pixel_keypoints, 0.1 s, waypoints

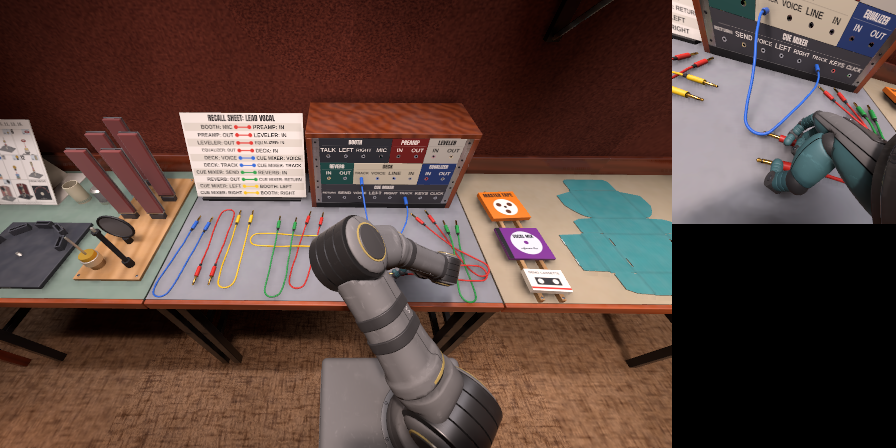R 172 132 786, -47 56 68, 31 -62 72, 14, tips 14 21 90, 14 58 91, 5 36 63. Base. Head 0 49. Camera 711, 0 -66 -75

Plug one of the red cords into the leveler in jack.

R599536513565560523566550512t500499500i500500500m500499500 E501500
